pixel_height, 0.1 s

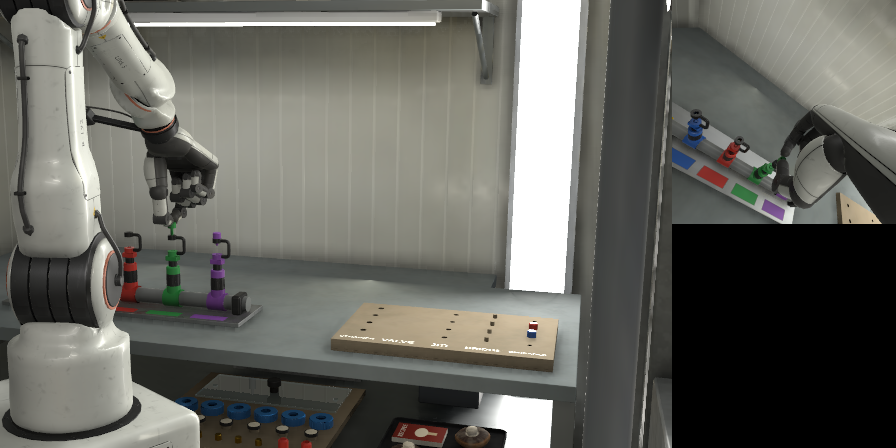R -294 309 1573, 0 100 0, 28 0 96, 0, tips 24 51 155, 26 80 157, 9 64 89, -15 61 79, -31 59 72. Base. Camera 472, 0 19 98, 100 -1 0

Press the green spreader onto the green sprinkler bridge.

R172228157500500500501t502510496i501491495m500500500r500500500l501500500 B500500500
